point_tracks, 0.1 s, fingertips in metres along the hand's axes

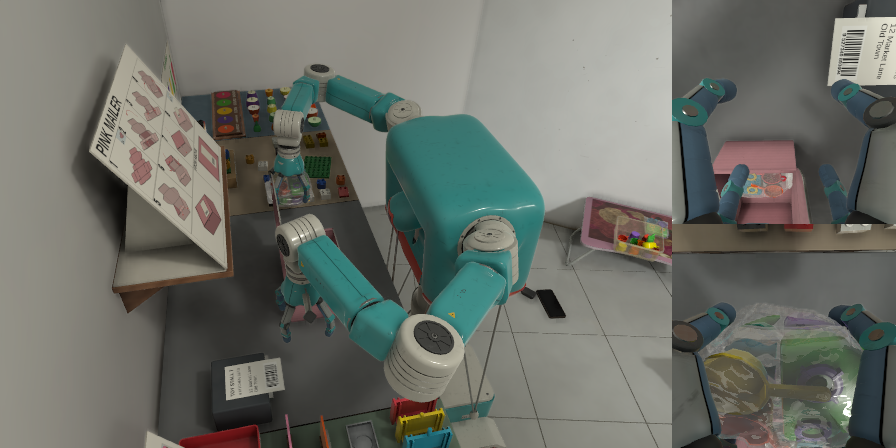R -133 -91 1385, -5 78 63, 83 38 -40, 99, tips 0 -57 123, 54 0 123, 0 55 123, -55 0 123. L -62 189 977, -1 77 64, -56 52 -64, 100, tips 0 56 123, 57 0 123, 0 -57 123, -57 0 123. Base. Camera 1721, 0 -77 -64
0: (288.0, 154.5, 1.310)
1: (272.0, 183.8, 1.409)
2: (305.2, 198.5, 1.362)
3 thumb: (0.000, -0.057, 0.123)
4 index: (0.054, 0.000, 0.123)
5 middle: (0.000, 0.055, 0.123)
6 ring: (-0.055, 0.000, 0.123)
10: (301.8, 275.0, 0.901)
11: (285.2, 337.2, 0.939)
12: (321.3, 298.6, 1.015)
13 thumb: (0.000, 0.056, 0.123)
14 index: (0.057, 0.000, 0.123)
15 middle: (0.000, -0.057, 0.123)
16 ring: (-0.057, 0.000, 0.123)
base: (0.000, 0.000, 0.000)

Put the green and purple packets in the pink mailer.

0: (298.7, 160.7, 1.286)
1: (283.9, 190.8, 1.382)
2: (313.8, 204.1, 1.341)
3 thumb: (0.000, -0.055, 0.124)
4 index: (0.051, 0.000, 0.123)
5 middle: (0.000, 0.052, 0.124)
6 ring: (-0.052, 0.000, 0.123)
10: (301.7, 275.1, 0.901)
11: (285.2, 337.3, 0.938)
12: (321.2, 298.8, 1.015)
14 index: (0.056, 0.000, 0.123)
15 middle: (0.000, -0.056, 0.123)
16 ring: (-0.056, 0.000, 0.124)
